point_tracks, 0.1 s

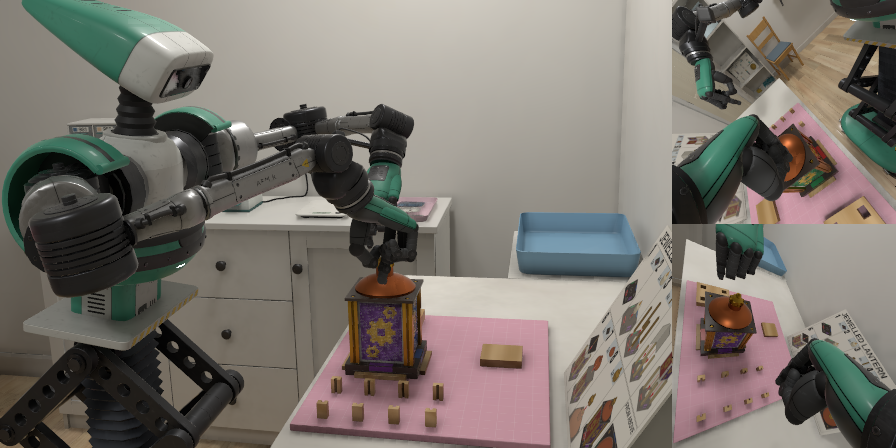R 67 76 1155, 4 97 25, 82 -17 55, 0, tips 21 45 80, 17 48 125, 6 44 74, -10 40 66, -22 38 60. L 62 30 1405, 5 97 24, 34 -24 91, 0, tips 21 -44 81, 17 -47 124, 6 -44 74, -10 -40 67, -23 -39 60. Base. Camera 585, -4 -97 -24
0: (379.1, 194.4, 1.126)
1: (375.9, 276.9, 1.150)
2: (386.8, 274.0, 1.161)
3: (0.021, 0.045, 0.080)
4: (0.017, 0.048, 0.125)
5: (0.006, 0.044, 0.074)
6: (-0.010, 0.040, 0.066)
7: (-0.022, 0.038, 0.060)
10: (367.0, 173.1, 1.376)
11: (371.7, 238.7, 1.414)
12: (368.3, 241.7, 1.395)
13: (0.021, -0.044, 0.081)
14: (0.017, -0.047, 0.124)
15: (0.006, -0.044, 0.074)
16: (-0.010, -0.040, 0.067)
17: (-0.023, -0.039, 0.060)
base: (0.000, 0.000, 0.000)

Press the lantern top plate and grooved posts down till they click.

0: (390.1, 192.9, 1.179)
1: (387.4, 272.0, 1.202)
2: (396.5, 268.9, 1.215)
3: (0.022, 0.044, 0.081)
4: (0.017, 0.049, 0.125)
6: (-0.010, 0.040, 0.067)
10: (364.3, 173.9, 1.388)
11: (367.9, 239.1, 1.426)
12: (367.2, 242.0, 1.406)
14: (0.017, -0.048, 0.125)
15: (0.007, -0.043, 0.074)
